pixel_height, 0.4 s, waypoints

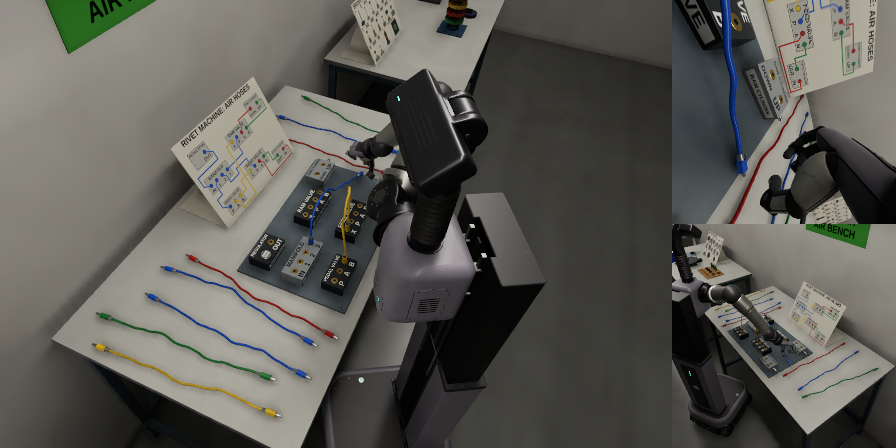R 125 1043 1183, 24 89 39, -85 0 53, 15, tips 14 20 90, 14 59 91, 5 36 62, -8 34 55. Base. Camera 1118, 3 76 65, 100 -4 0

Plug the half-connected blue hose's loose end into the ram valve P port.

R358174013495498503501t500499500i500501500m500500500r499500499 B500500500
